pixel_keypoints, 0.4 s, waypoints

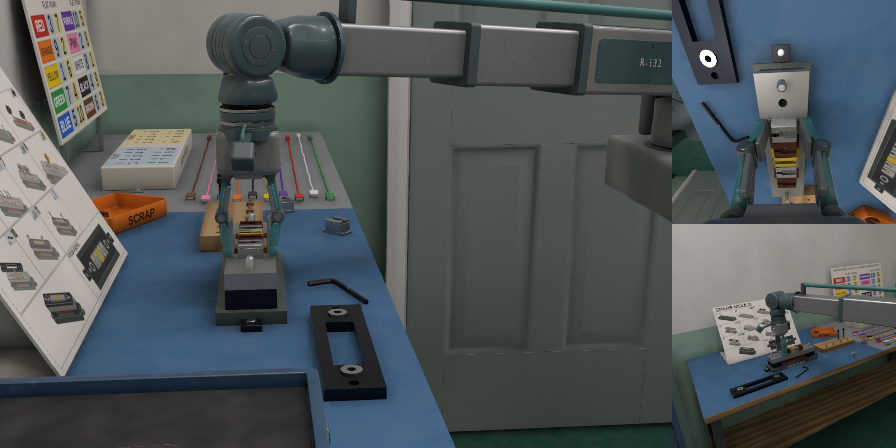R -100 22 1057, 0 97 26, -100 2 -8, 39. Base. Camera 1217, 0 -97 -25

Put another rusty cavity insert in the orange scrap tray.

R411335531440485508386488508 B500500500
